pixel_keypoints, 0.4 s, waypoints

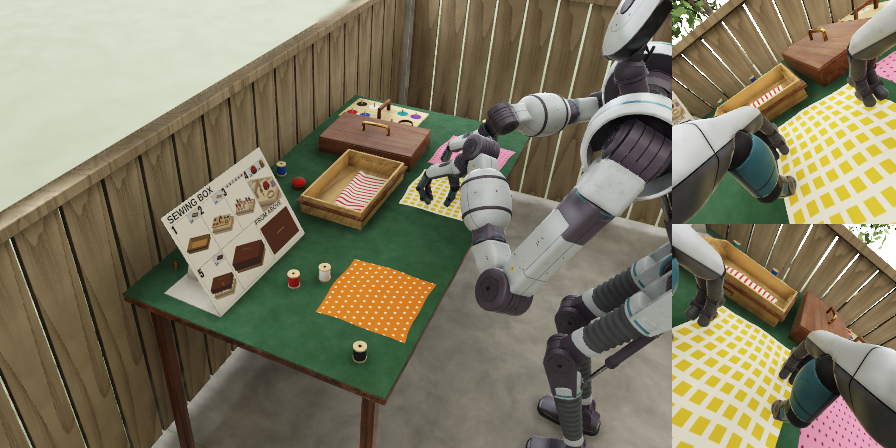R 424 -178 2187, 0 81 58, -89 -27 37, 38, tips 22 29 153, 29 86 154, 6 87 154. L 332 -80 2047, -1 81 59, 89 27 -36, 38, tips 21 -29 153, 30 -87 154, 6 -88 154. Base. Camera 1158, 1 -81 -58

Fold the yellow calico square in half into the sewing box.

R624382504630431503611424505t500500500i500500500m500500500 L603420504607470505593464503t500500500i500500500m500501500 B500500500
